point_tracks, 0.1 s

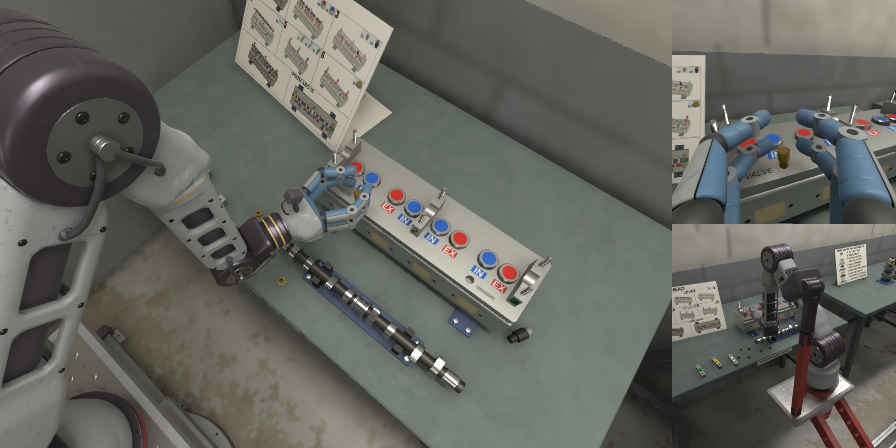R 37 -67 683, 84 -48 24, 54 75 -39, 27, tips 19 -22 147, 18 21 147, -18 22 146, -18 -22 146. Base. Camera 1639, -1 -42 -91
0: (297.7, 217.4, 0.654)
1: (348.2, 176.7, 0.692)
2: (362.7, 195.2, 0.674)
3: (0.019, -0.022, 0.147)
4: (0.018, 0.021, 0.147)
5: (-0.018, 0.022, 0.146)
6: (-0.018, -0.022, 0.146)
base: (0.000, 0.000, 0.000)

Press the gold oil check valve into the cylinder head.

0: (300.1, 219.8, 0.645)
1: (351.2, 178.3, 0.683)
2: (366.0, 197.2, 0.665)
6: (-0.018, -0.021, 0.146)
